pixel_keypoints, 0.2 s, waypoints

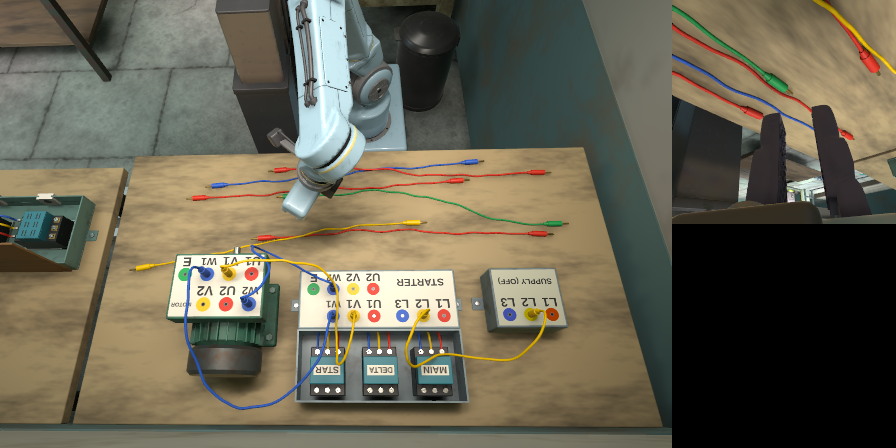R -51 -61 756, -22 27 94, -47 81 -34, 17. Base. Camera 779, -4 -40 -92

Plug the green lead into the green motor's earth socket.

R492402564469425544464449543 B500500500
